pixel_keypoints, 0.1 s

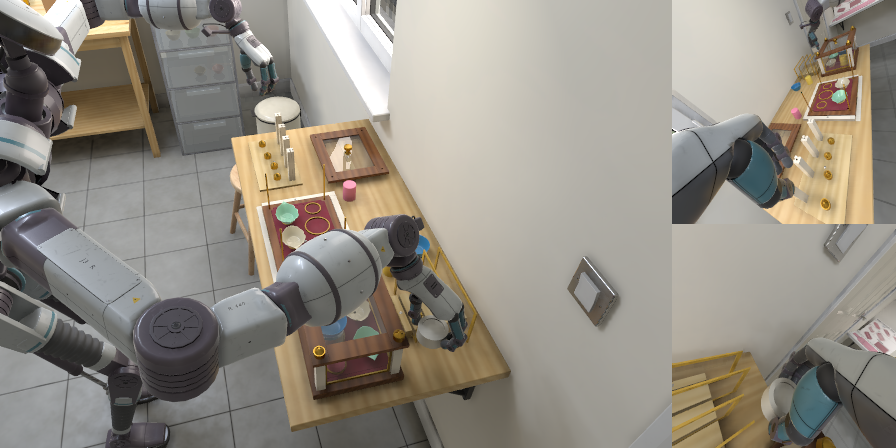R 208 224 1101, 0 72 69, 77 45 -46, 58, tips 21 18 153, 34 96 154, 9 97 154. L -245 -437 1644, -1 73 69, -86 -35 36, 17, tips 21 -39 154, 34 -76 155, 9 -76 155. Base. Camera 1067, 1 -72 -70

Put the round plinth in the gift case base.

R598567487576613483604632494t501517498i499491499m500492498 L419242500418292501429298499t500500500i500501500m500500500 B500500500
